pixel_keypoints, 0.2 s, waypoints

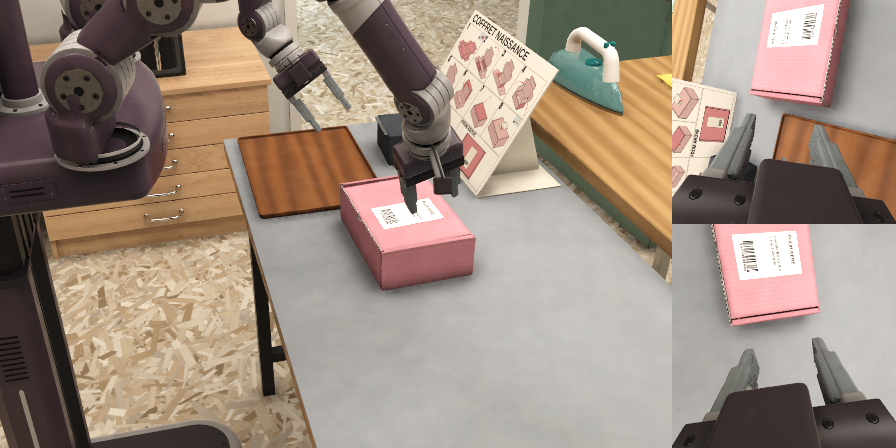R 150 -47 1281, 14 57 81, 92 -37 10, 60. L -10 -210 1563, 61 78 15, -79 60 9, 60. Base. Camera 1632, -2 -86 -52

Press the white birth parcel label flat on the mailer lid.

R590380501570468500616440500 L458250505478345506510310508 B500501500
